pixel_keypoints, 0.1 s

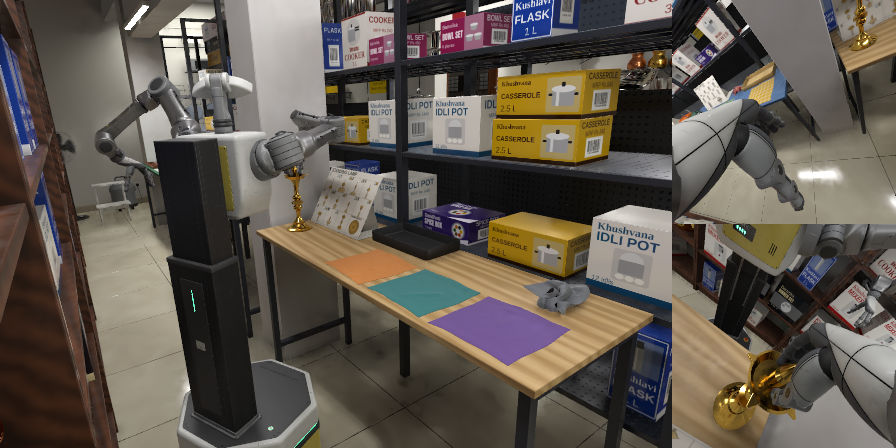R -193 -245 2018, 6 96 28, -80 21 -56, 37, tips 14 24 134, 26 77 135, 7 77 135, -11 43 71. L -890 -170 1929, 6 96 28, -55 26 -79, 104, tips 9 10 133, 25 -112 135, 7 -113 135, -11 -113 131. Base. Camera 597, -6 -96 -28

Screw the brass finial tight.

R456384500463422498454423502t501503500i500496500m500496500r500500500 L299403500292447500316439500 B500500500
